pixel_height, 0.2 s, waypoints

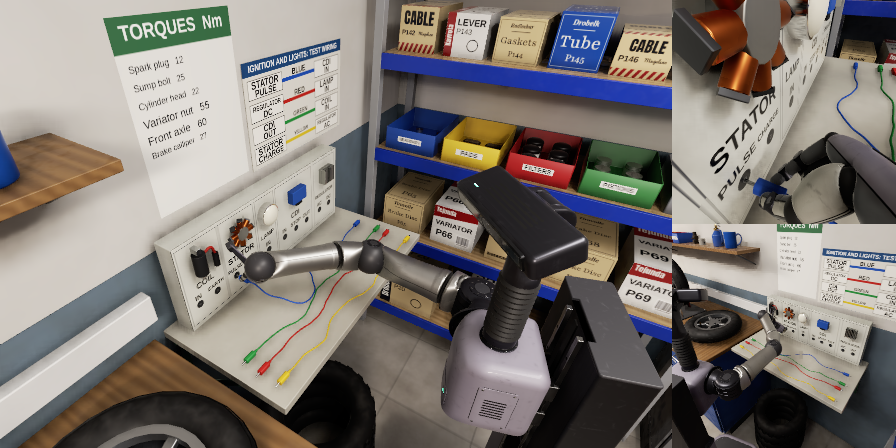R -246 734 818, -66 72 20, 52 25 81, 2, tips 13 29 104, 14 49 105, 5 38 53, -9 36 47. Base. Camera 810, 0 56 83, 100 -1 0

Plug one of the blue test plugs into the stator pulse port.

R244276076500500500498t501510497i501489496m500500500r500499501 B500500500
